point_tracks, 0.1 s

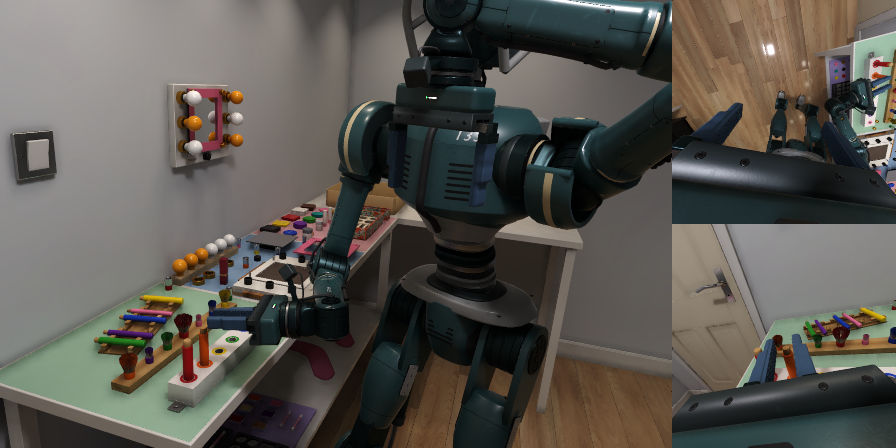R -214 171 902, -99 2 12, 11 -26 96, 23. L 121 -46 618, -5 96 27, -70 -23 68, 110. Base. Camera 556, 5 -96 -27
0: (281.5, 317.8, 0.887)
1: (212.4, 322.8, 0.881)
2: (220.5, 312.2, 0.922)
10: (443.8, 85.2, 0.585)
11: (392.1, 176.7, 0.662)
12: (479.8, 195.8, 0.574)
base: (0.000, 0.000, 0.000)

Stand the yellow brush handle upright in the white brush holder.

0: (276.8, 291.4, 0.884)
1: (209.6, 306.8, 0.883)
2: (217.8, 296.9, 0.925)
